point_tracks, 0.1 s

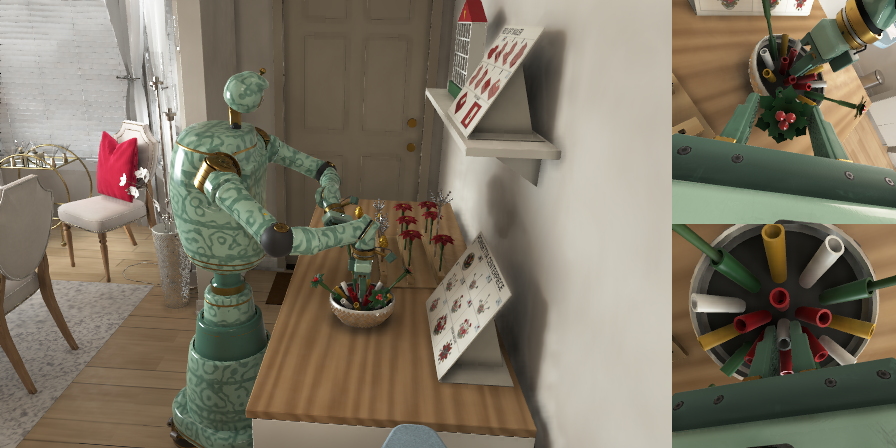R 82 212 1682, -2 94 35, -12 35 -93, 15. L 41 69 1805, 33 79 -52, -69 -17 -70, 55. Base. Camera 1691, 2 -94 -35
0: (363.1, 255.9, 1.640)
1: (362.1, 288.9, 1.698)
2: (361.2, 294.1, 1.666)
10: (335.4, 215.6, 1.867)
11: (339.8, 242.2, 1.779)
12: (354.9, 245.4, 1.831)
base: (0.000, 0.000, 0.000)

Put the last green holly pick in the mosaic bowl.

0: (362.8, 257.0, 1.641)
1: (361.5, 290.9, 1.693)
2: (361.0, 293.9, 1.674)
10: (335.6, 216.2, 1.866)
11: (340.4, 243.0, 1.778)
12: (354.8, 246.0, 1.828)
